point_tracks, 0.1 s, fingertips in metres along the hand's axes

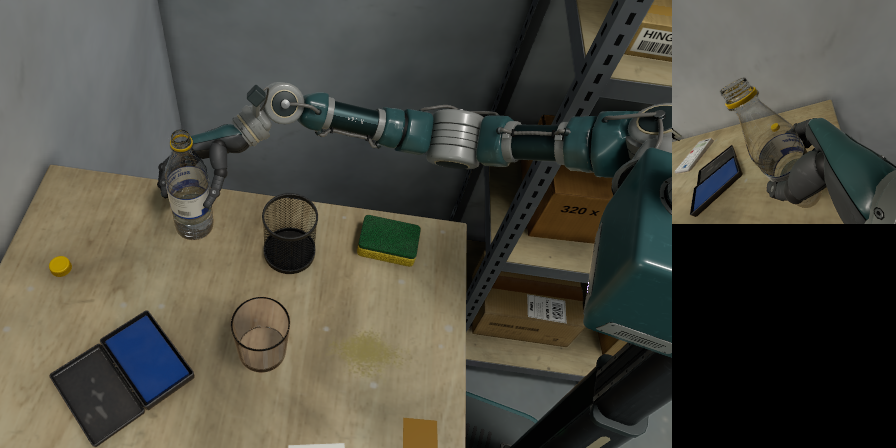R -245 -48 1053, -26 96 -10, -96 -25 9, 58, tips 15 13 125, 21 84 126, 4 88 125, -12 88 121, -28 82 109. Camera 2059, 7 -57 -82
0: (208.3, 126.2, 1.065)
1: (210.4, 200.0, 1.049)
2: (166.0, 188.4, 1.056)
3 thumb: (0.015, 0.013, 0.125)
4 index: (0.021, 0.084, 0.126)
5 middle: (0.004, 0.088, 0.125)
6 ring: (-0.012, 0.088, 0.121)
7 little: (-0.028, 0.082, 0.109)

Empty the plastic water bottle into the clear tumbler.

0: (208.2, 123.1, 1.059)
1: (206.0, 196.1, 1.044)
2: (169.8, 186.7, 1.050)
3 thumb: (0.016, 0.029, 0.123)
4 index: (0.021, 0.076, 0.126)
5 middle: (0.004, 0.083, 0.125)
6 ring: (-0.012, 0.087, 0.122)
7 little: (-0.028, 0.083, 0.109)
